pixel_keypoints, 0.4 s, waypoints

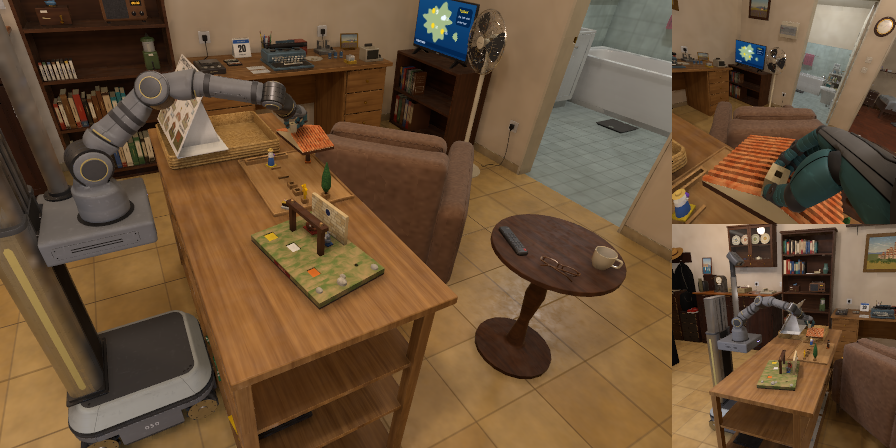R -144 -327 1339, -29 39 87, 85 -32 42, 17, tips 13 24 105, 17 53 106, 4 54 105. Base. Camera 752, 4 -82 -58

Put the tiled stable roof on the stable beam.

R463315500453352503459349498t501517495i500487496m500495498 B499488500
